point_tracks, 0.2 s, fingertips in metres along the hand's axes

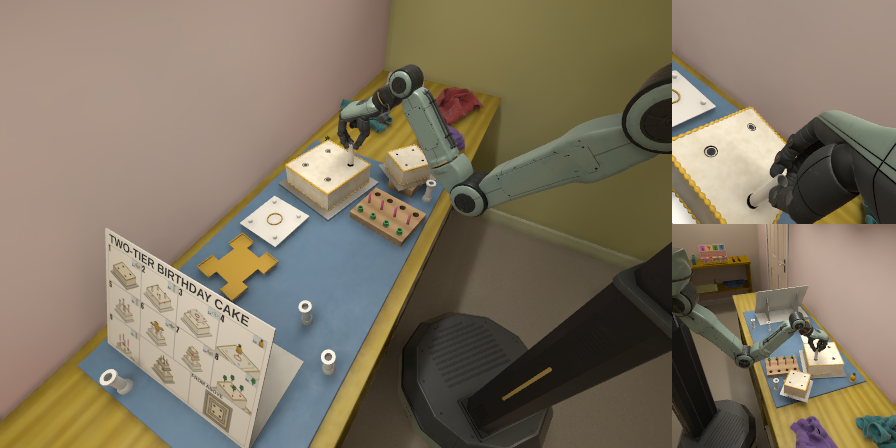R 52 -257 1022, -4 63 78, -87 -41 28, 6, tips 20 43 148, 32 70 150, 8 66 149, -13 51 67. Base. Camera 790, -1 -66 -75
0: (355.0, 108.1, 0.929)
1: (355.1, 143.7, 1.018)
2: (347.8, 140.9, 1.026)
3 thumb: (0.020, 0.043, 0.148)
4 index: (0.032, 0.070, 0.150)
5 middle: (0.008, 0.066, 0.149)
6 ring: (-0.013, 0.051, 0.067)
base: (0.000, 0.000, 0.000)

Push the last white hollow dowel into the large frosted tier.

0: (354.9, 111.0, 0.936)
1: (354.0, 145.7, 1.026)
2: (348.5, 143.6, 1.032)
3 thumb: (0.022, 0.069, 0.137)
4 index: (0.028, 0.055, 0.144)
5 middle: (0.007, 0.053, 0.143)
6 ring: (-0.013, 0.051, 0.068)
